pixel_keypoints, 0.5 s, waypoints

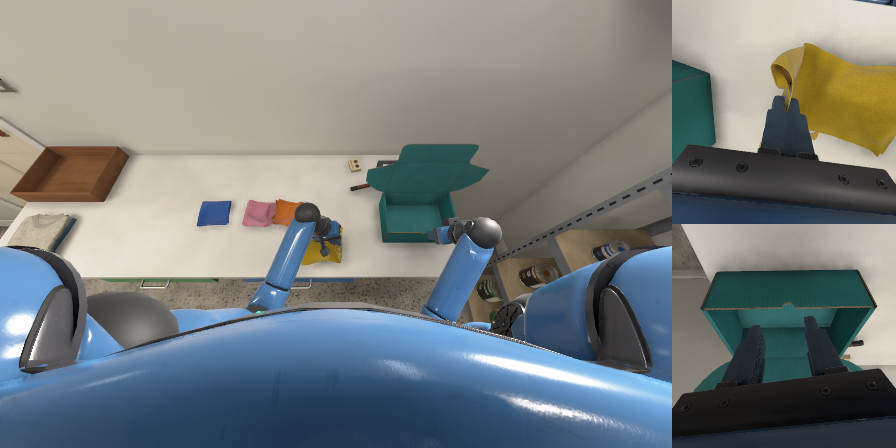R 342 33 749, 0 5 100, -99 17 -1, 44. L 4 67 842, 39 42 82, -92 18 35, 3. Base. Head 0 63. Camera 872, 0 -46 -89

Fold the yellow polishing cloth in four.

R620513500 L468509519485528512492524501 B500500500
